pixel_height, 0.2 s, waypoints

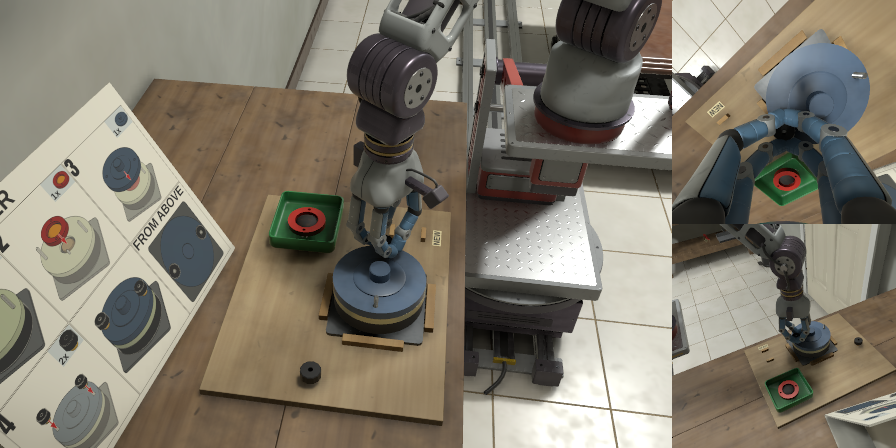R 63 631 662, 1 100 0, -71 1 -71, 0, tips 19 -3 145, 18 5 146, -18 6 146, -18 -2 145. Base. Camera 720, 0 67 74, 100 0 0

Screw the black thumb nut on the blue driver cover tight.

R383238088501562500500t500540465i500447440m500447442r500550444 B500500500
